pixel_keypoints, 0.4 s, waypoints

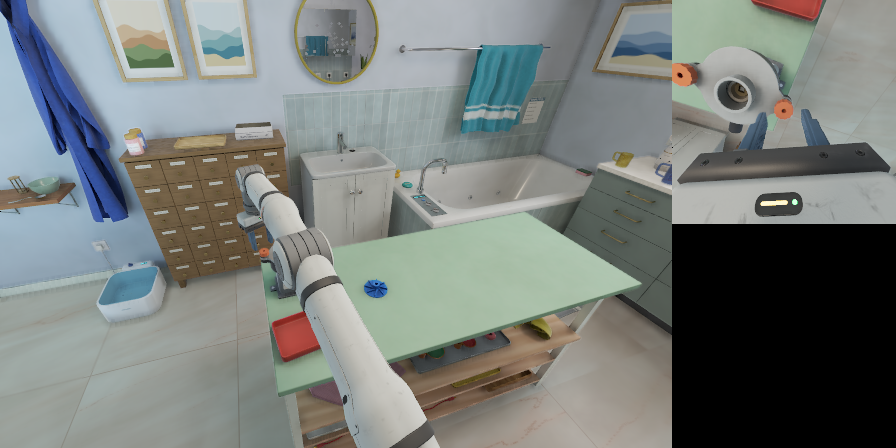R -236 60 926, 0 83 55, -74 38 -56, 47. Camera 1598, 0 -83 -55

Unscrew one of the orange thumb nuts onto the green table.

R422494525437534522419547525
